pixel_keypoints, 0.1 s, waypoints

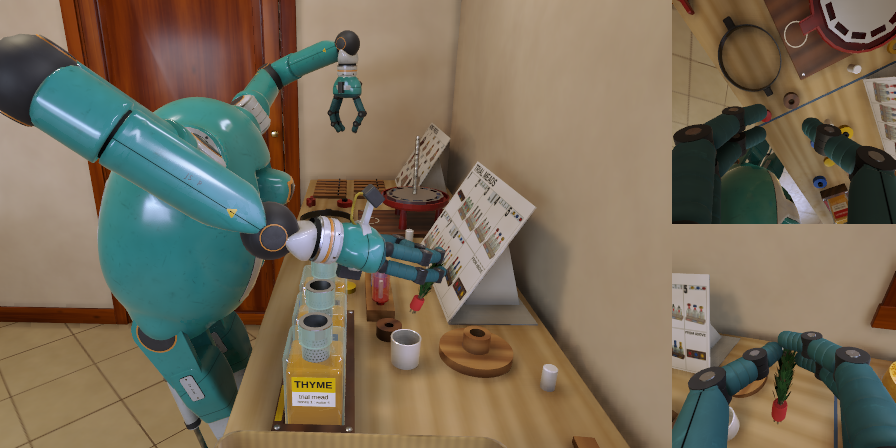R 136 48 660, 93 17 32, 26 32 -91, 3, tips 0 -10 143, 12 3 142, -12 17 146. L 34 -292 1425, 1 94 33, 85 17 -50, 32, tips 0 25 145, 12 -23 146, -12 -24 147. Base. Camera 544, 0 -94 -34

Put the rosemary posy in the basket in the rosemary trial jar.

R487536491567523485572531491t500523487i500497499m500469485 L510293499519355498502353501t500498500i500500500m500500500 B500500500
